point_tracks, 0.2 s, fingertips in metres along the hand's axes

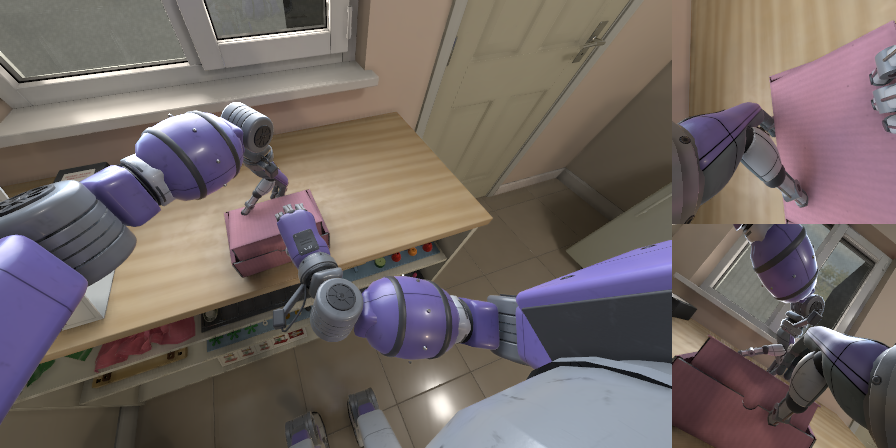R -100 7 506, -29 -12 95, -28 -94 -21, 47, tips 8 -3 124, 22 58 124, 5 59 126, -13 60 123. L -183 -45 611, -46 74 50, -51 24 -82, 95, tips 16 10 124, 21 -99 126, 4 -101 125, -12 -103 122. Base. Head -18 54. Camera 1389, 0 -59 -81
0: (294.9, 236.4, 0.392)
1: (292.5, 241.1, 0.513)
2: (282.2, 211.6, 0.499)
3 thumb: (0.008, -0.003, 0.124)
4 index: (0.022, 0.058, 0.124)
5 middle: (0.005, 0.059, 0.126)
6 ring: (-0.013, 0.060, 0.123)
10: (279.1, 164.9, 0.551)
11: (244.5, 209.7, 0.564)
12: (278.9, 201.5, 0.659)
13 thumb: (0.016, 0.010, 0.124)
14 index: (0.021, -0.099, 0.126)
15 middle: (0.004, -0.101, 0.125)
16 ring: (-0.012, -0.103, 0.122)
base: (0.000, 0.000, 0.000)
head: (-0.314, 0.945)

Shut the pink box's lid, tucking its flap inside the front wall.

0: (295.8, 241.9, 0.407)
1: (293.2, 245.6, 0.528)
2: (283.4, 217.3, 0.515)
4 index: (0.021, 0.058, 0.124)
5 middle: (0.005, 0.060, 0.126)
6 ring: (-0.013, 0.059, 0.123)
10: (276.8, 164.8, 0.550)
11: (248.5, 208.5, 0.578)
12: (273.3, 202.3, 0.645)
13 thumb: (0.016, -0.015, 0.128)
14 index: (0.021, -0.090, 0.128)
15 middle: (0.004, -0.096, 0.126)
